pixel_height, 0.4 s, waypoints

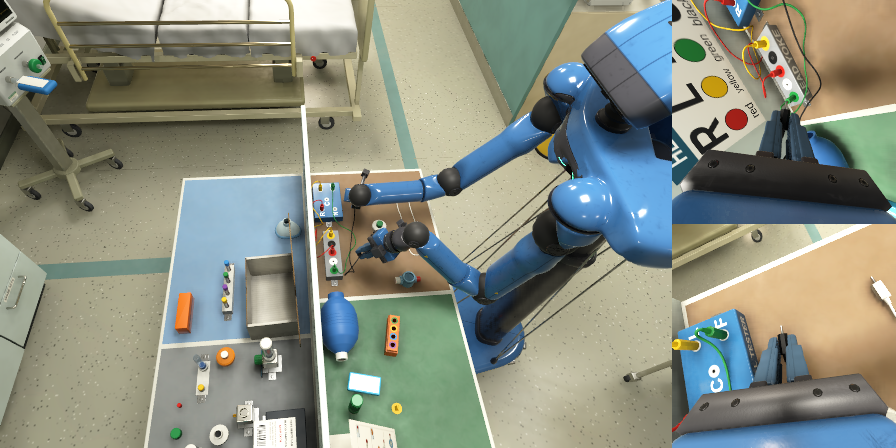R 133 1290 987, 2 81 58, 99 5 -9, 13. L 137 1169 670, -61 77 16, 56 58 -59, 13. Base. Camera 1338, 4 83 55, 100 -4 0

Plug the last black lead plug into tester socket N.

R359186115473521537487 L364242186482523511487 B500500500
